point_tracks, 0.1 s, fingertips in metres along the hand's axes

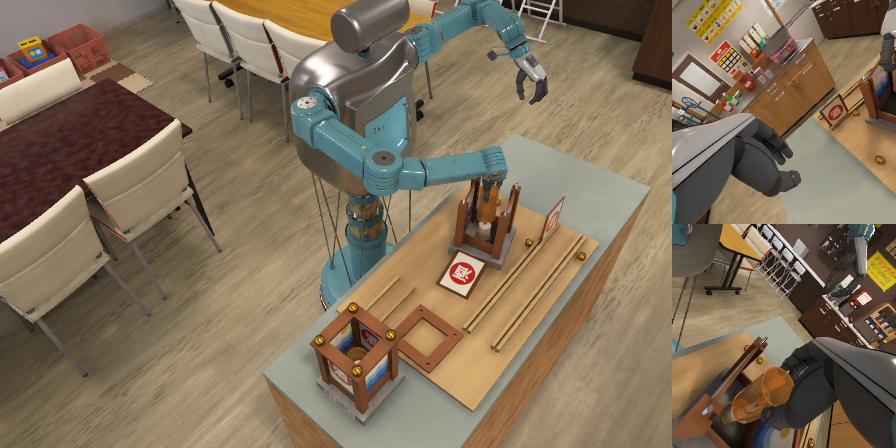R 453 -95 1486, 10 68 73, 52 -66 55, 48, tips 15 13 124, 22 77 125, 4 75 125. L 603 -396 1598, 10 69 72, -72 -45 52, 20, tips 15 -29 124, 21 -64 125, 4 -64 125. Base. Camera 2101, -10 -68 -73
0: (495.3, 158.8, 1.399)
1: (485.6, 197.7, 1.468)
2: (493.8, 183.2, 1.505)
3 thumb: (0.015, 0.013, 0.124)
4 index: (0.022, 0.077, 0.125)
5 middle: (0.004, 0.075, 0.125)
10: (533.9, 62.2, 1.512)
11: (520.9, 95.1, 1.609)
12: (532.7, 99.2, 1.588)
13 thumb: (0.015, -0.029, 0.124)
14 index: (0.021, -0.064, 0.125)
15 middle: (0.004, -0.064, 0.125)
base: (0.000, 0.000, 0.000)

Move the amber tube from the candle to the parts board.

0: (495.3, 158.9, 1.399)
1: (486.6, 196.3, 1.472)
2: (493.1, 184.8, 1.501)
3 thumb: (0.017, 0.020, 0.124)
4 index: (0.021, 0.072, 0.125)
5 middle: (0.004, 0.073, 0.125)
10: (533.9, 62.3, 1.512)
11: (520.9, 95.1, 1.609)
12: (532.6, 99.2, 1.588)
15 middle: (0.004, -0.065, 0.125)
